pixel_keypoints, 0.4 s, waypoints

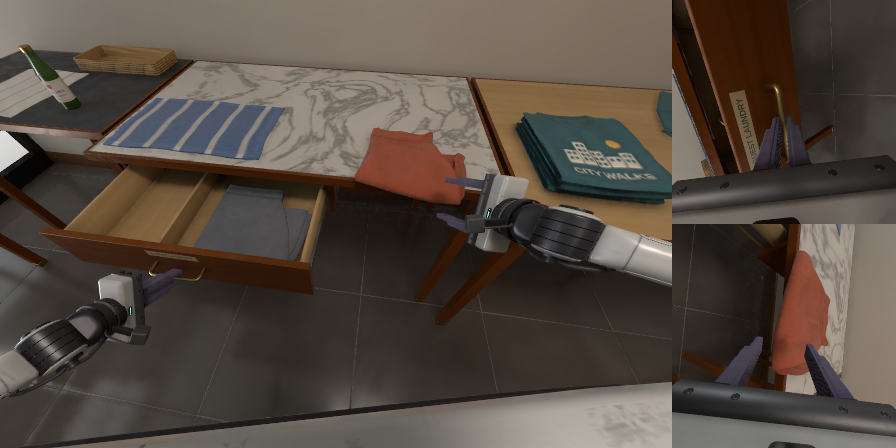R 256 -57 585, -18 -27 95, 14 -96 -25, 71. L -401 131 640, 10 -21 97, -10 97 22, 10. Base. Head -5 52. Camera 635, 0 -62 -79

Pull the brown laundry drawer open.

R649479499 L295622487337590488337579492 B500500500 E500500
